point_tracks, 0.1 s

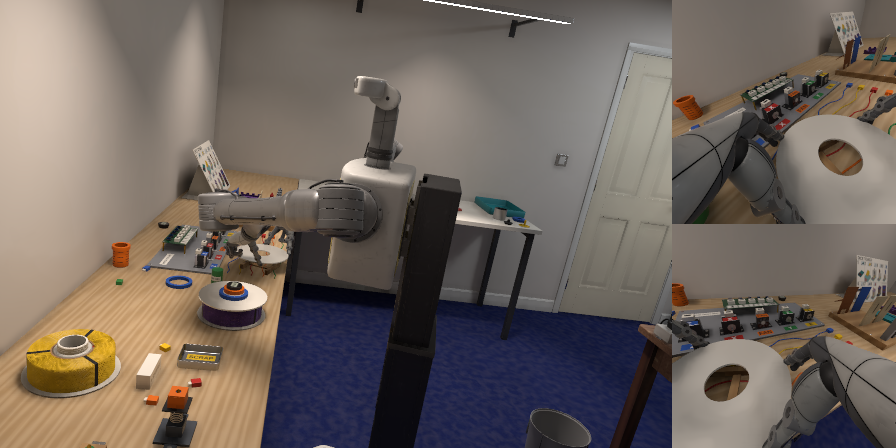R -229 94 1953, -38 92 -10, -75 -24 62, 104, tips 9 -11 133, 25 113 135, 6 113 135, -11 43 72. L -324 121 1810, 9 79 61, 89 20 -40, 104, tips 9 12 132, 25 -113 134, 7 -113 135, -11 -44 71. Base. Camera 1513, 14 -95 -27
0: (288.2, 218.8, 1.966)
1: (286.9, 251.5, 1.915)
2: (265.6, 242.8, 1.992)
3: (0.009, -0.011, 0.133)
4: (0.025, 0.113, 0.135)
5: (0.006, 0.113, 0.135)
6: (-0.011, 0.043, 0.072)
10: (238.2, 230.7, 1.737)
11: (259.6, 260.5, 1.785)
12: (231.4, 252.6, 1.835)
13: (0.009, 0.012, 0.132)
14: (0.025, -0.113, 0.134)
15: (0.007, -0.113, 0.135)
16: (-0.011, -0.044, 0.071)
base: (0.000, 0.000, 0.000)

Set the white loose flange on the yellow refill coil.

0: (288.0, 218.9, 1.964)
1: (286.7, 251.5, 1.913)
2: (265.3, 242.9, 1.990)
3: (0.009, -0.008, 0.134)
4: (0.027, 0.113, 0.135)
5: (0.007, 0.113, 0.135)
10: (239.0, 230.5, 1.738)
11: (259.2, 259.9, 1.789)
12: (233.4, 252.7, 1.834)
13: (0.010, 0.006, 0.133)
14: (0.027, -0.110, 0.135)
15: (0.007, -0.113, 0.136)
16: (-0.011, -0.043, 0.071)
